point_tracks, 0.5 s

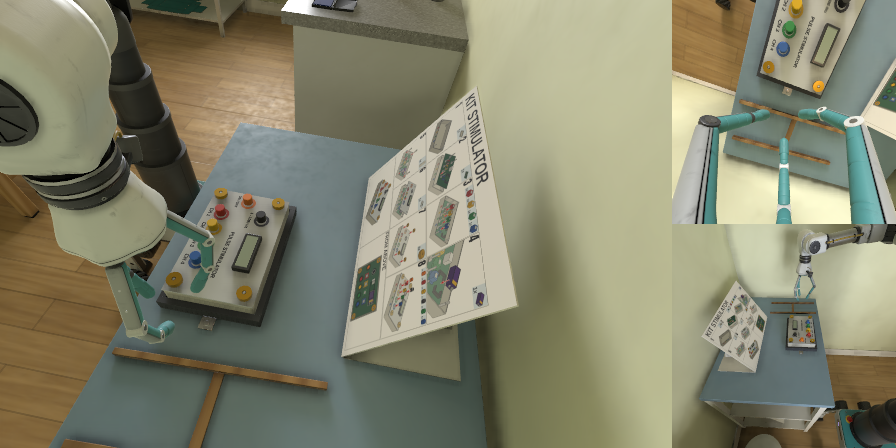R -205 94 414, -8 62 78, 94 31 -15, 50, tips 0 -31 200, 27 16 199, -27 16 199. Base. Camera 557, 8 -62 -78
0: (130.8, 243.8, 0.321)
1: (144.9, 289.5, 0.420)
2: (193.9, 309.3, 0.409)
3: (0.000, -0.031, 0.200)
4: (0.027, 0.016, 0.199)
5: (-0.027, 0.016, 0.199)
base: (0.000, 0.000, 0.000)

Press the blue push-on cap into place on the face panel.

done
